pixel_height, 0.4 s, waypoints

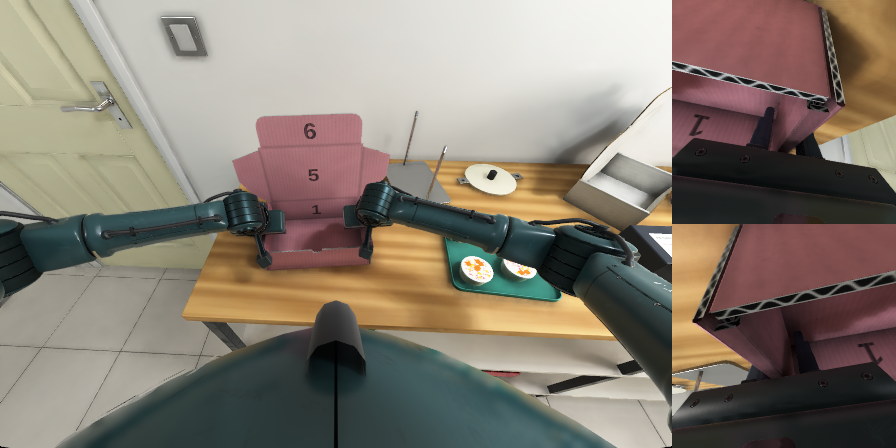R 70 507 445, -2 86 51, -100 2 -8, 28. L -172 504 424, -4 85 53, -100 0 -7, 28. Base. Head 0 49. Camera 533, 0 75 66, 100 0 0

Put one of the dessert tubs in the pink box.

R366210085490501500500 L264216083488500499500 B500500500
